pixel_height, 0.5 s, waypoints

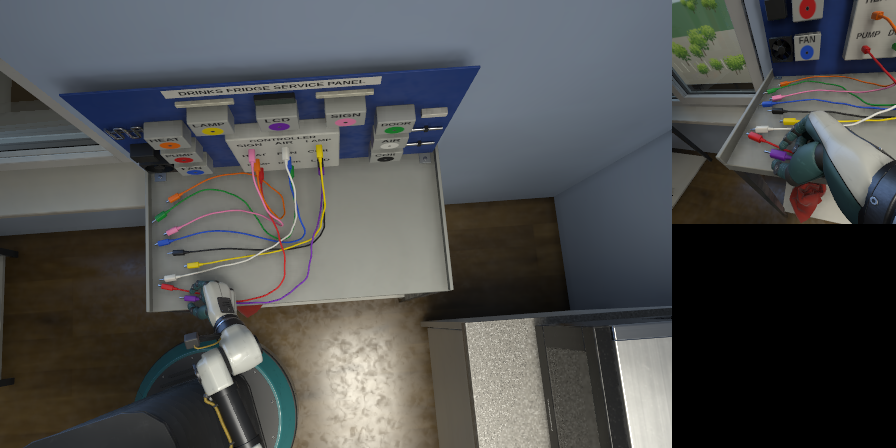R -328 1257 52, -68 73 4, 6 0 100, 9, tips 16 30 124, 16 63 125, 6 44 74, -10 40 66, -22 39 59. Base. Camera 1270, 0 98 18, 100 0 0

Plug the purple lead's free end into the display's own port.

R193298010499500500491t499507500i501490500m500500500r500500500l500500500 B500500500
